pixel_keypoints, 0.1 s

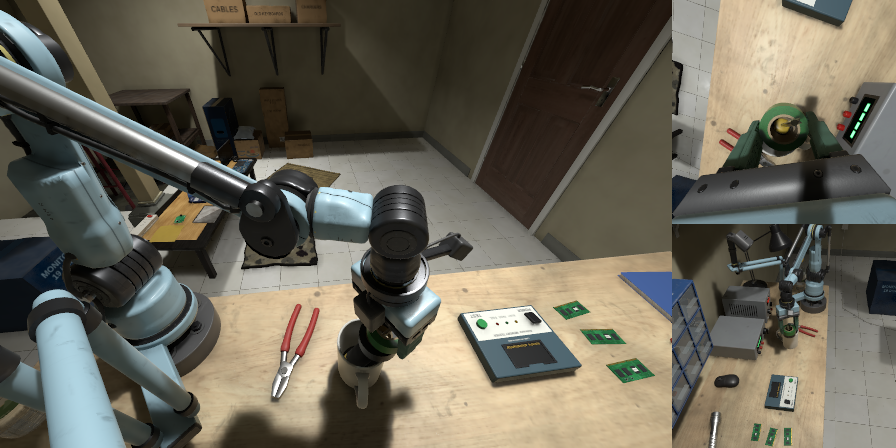R 77 151 353, 11 72 69, 57 52 -63, 60. Camera 477, 0 -77 -63

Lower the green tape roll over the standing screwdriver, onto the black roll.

R553588509525612534580705474
